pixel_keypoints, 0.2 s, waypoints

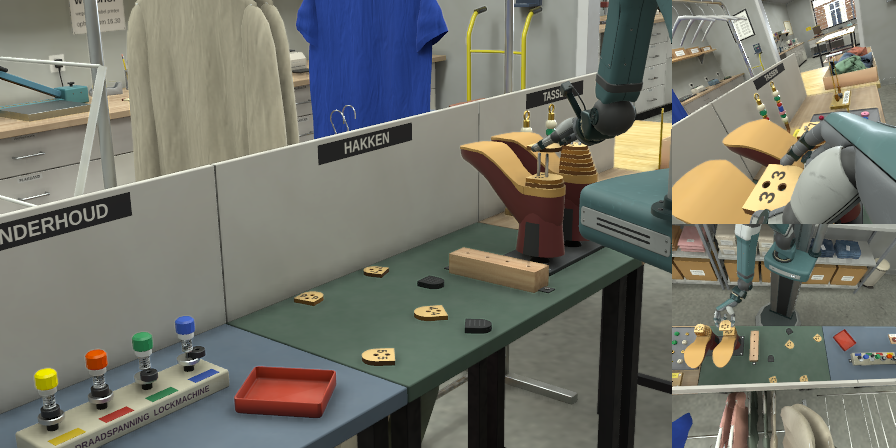R 429 -163 1874, -65 35 67, 63 -24 74, 35, tips 16 13 124, 15 81 125, 6 44 67. Base. Camera 1440, -4 -96 -28

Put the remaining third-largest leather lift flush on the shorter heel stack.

R756344500703385503712379497t500505500i500495500m500500501
